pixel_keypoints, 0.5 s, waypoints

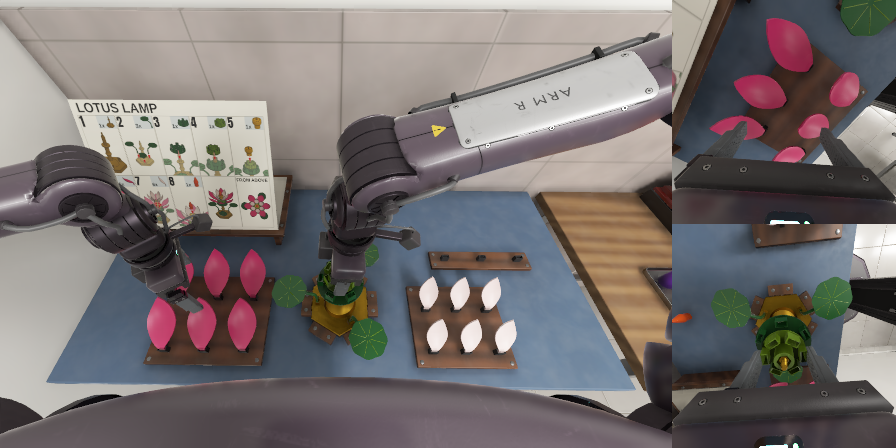R 8 92 500, -10 58 81, -1 81 -58, 61. L -297 119 539, 0 58 82, 49 71 -51, 104. Base. Head 0 54. Camera 627, 0 -58 -81

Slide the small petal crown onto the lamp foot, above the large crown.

R512521504503537513503610491 L321543500360626500348551500 B500500500 E500500
